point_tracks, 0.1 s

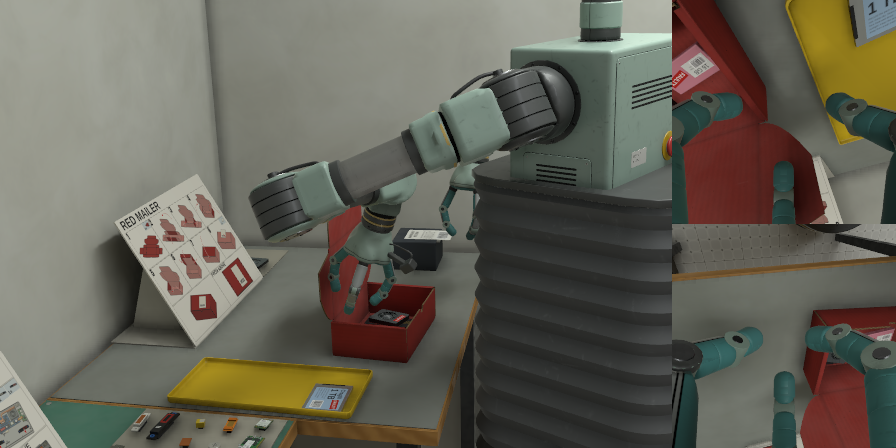R 280 16 1946, -11 99 10, -72 -1 -70, 38, tips 0 -27 146, 23 13 147, -23 14 146. L 33 135 1667, -26 88 40, -19 35 -92, 70, tips 0 43 146, 37 -22 146, -37 -22 146. Base. Camera 1520, -5 -96 -28
0: (471.7, 175.2, 1.934)
1: (472.7, 230.4, 1.966)
2: (456.3, 230.2, 1.926)
3: (0.000, -0.027, 0.146)
4: (0.023, 0.013, 0.147)
5: (-0.023, 0.014, 0.146)
10: (370.9, 239.2, 1.619)
11: (348.4, 306.2, 1.626)
12: (356.8, 285.5, 1.708)
13: (0.000, 0.043, 0.146)
14: (0.037, -0.022, 0.146)
15: (-0.037, -0.022, 0.146)
base: (0.000, 0.000, 0.000)

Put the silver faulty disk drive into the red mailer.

0: (471.7, 175.2, 1.934)
1: (472.7, 230.4, 1.966)
2: (456.1, 230.2, 1.925)
10: (357.6, 246.6, 1.578)
11: (336.9, 316.9, 1.572)
12: (345.9, 299.5, 1.657)
14: (0.037, -0.021, 0.146)
